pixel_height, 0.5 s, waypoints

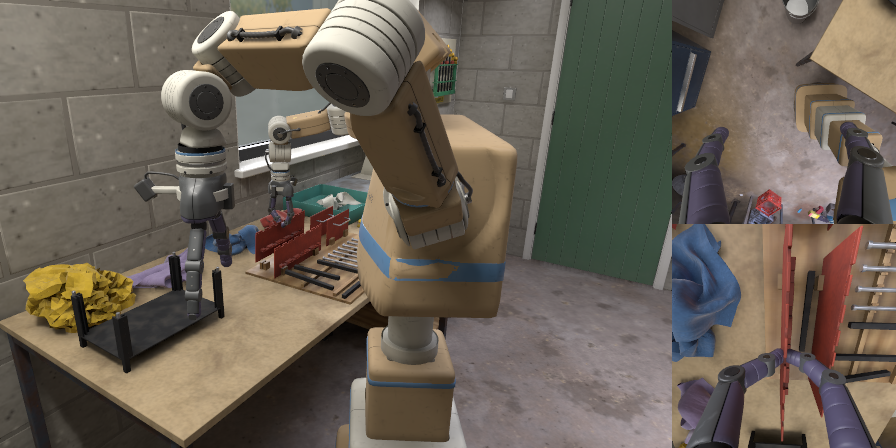R -172 536 1496, -1 100 0, 86 0 -51, 0, tips 0 -6 144, 0 7 145. L -163 292 587, 0 100 0, 5 0 100, 126, tips 0 75 146, 0 -74 147. Base. Camera 672, 0 34 94, 100 -1 0

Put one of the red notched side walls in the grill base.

R280211177t500533474i500452456 L211279380500500500500
